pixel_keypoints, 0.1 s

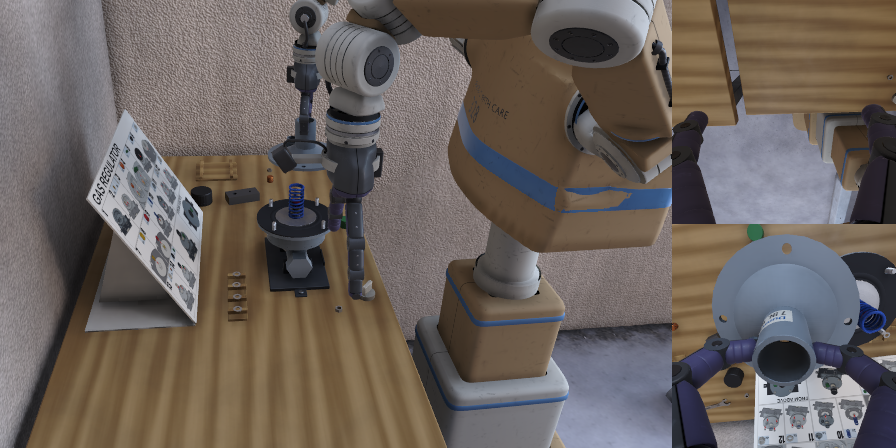R -64 -195 1256, -6 87 50, -3 50 -87, 36, tips 0 -26 130, 0 26 130. L 10 34 735, -5 87 49, -16 -49 85, 126, tips 0 75 146, 0 -74 147. Base. Camera 714, 5 -87 -49

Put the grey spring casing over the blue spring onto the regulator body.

R466276449469360446461369456t500517492i500475487 L513406500497496500518592500 B500500500
